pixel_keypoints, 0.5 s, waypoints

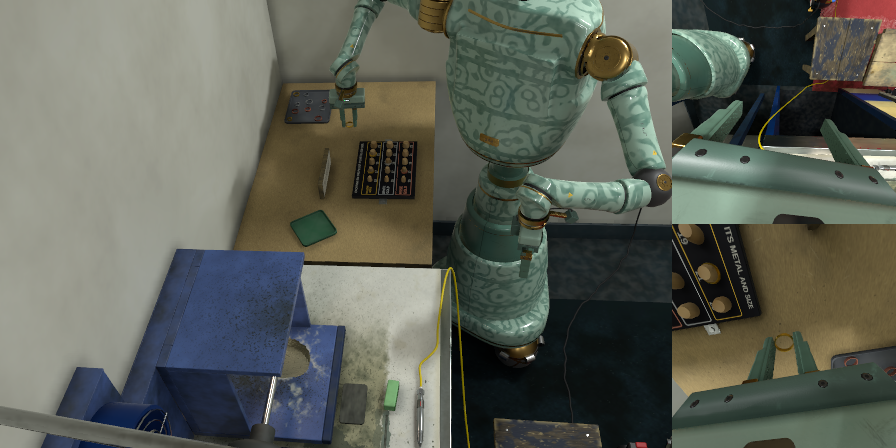R 44 -333 2102, 9 68 72, -99 2 10, 26. L 465 75 1559, 10 69 72, -30 71 -63, 110. Base. Camera 1358, -10 -69 -72

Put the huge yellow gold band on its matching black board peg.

R534320480538365481532366480 L694493500 B500500500
